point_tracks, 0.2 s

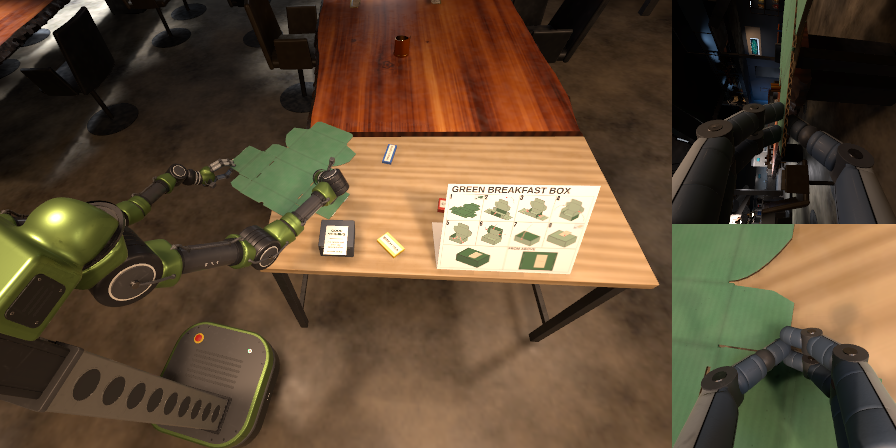R -12 -177 1328, 25 -8 97, 93 30 -22, 0, tips 0 -3 145, 12 5 146, -12 5 146. L -463 -260 1447, 85 -45 28, 4 58 81, 0, tips 0 7 145, 12 -7 146, -12 -7 146. Base. Camera 1817, -7 -56 -82
0: (323.8, 178.1, 1.213)
1: (329.8, 179.1, 1.331)
2: (334.3, 180.4, 1.326)
3: (0.000, -0.003, 0.145)
4: (0.012, 0.005, 0.146)
5: (-0.012, 0.005, 0.146)
10: (205.3, 175.9, 1.413)
11: (231.8, 166.4, 1.455)
12: (230.4, 163.1, 1.439)
13: (0.000, 0.007, 0.145)
14: (0.012, -0.007, 0.146)
15: (-0.012, -0.007, 0.146)
base: (0.000, 0.000, 0.000)

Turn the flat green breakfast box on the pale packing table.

0: (323.7, 178.2, 1.213)
1: (329.7, 179.2, 1.331)
2: (334.2, 180.5, 1.327)
3: (0.000, -0.001, 0.143)
4: (0.012, 0.003, 0.145)
5: (-0.012, 0.004, 0.146)
10: (205.3, 175.8, 1.414)
11: (231.8, 166.3, 1.456)
12: (230.4, 163.1, 1.439)
13: (0.000, -0.014, 0.133)
14: (0.012, 0.010, 0.138)
15: (-0.012, 0.012, 0.136)
base: (0.015, 0.046, -0.064)
